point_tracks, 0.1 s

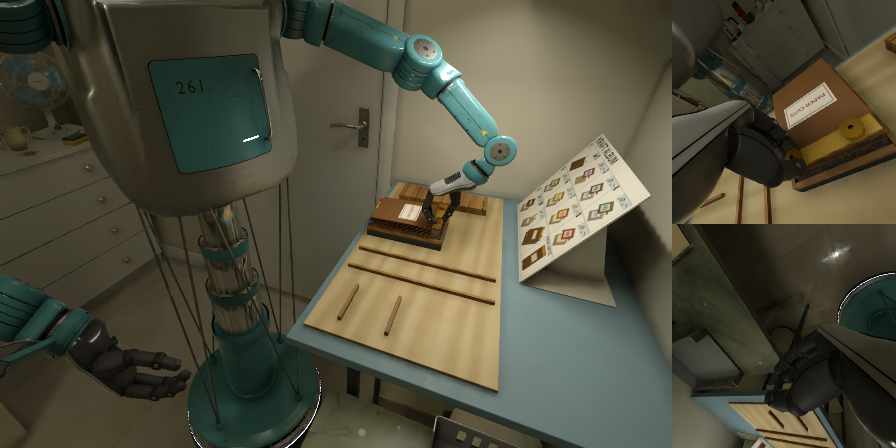R -227 211 472, 100 3 -2, -1 83 56, 24, tips 15 27 124, 21 67 125, 5 66 125. L 273 -16 888, 0 85 52, 99 9 -15, 14, tips 23 -32 124, 23 -63 126, 5 -59 124. Base. Camera 540, -1 -85 -52
0: (89.7, 369.2, 0.475)
1: (169.4, 363.4, 0.460)
2: (177.4, 381.7, 0.484)
3: (0.015, 0.027, 0.124)
4: (0.021, 0.067, 0.125)
5: (0.005, 0.066, 0.125)
10: (445.9, 174.8, 0.826)
11: (444.7, 217.4, 0.886)
12: (431.7, 216.3, 0.891)
13: (0.023, -0.032, 0.124)
14: (0.023, -0.063, 0.126)
15: (0.005, -0.059, 0.124)
base: (0.000, 0.000, 0.000)

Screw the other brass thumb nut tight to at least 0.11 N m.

0: (89.7, 368.7, 0.475)
1: (169.3, 362.8, 0.460)
2: (177.3, 381.3, 0.485)
10: (445.6, 174.6, 0.828)
11: (441.9, 217.0, 0.888)
12: (434.1, 216.1, 0.892)
13: (0.014, -0.057, 0.114)
14: (0.021, -0.047, 0.121)
15: (0.005, -0.050, 0.120)
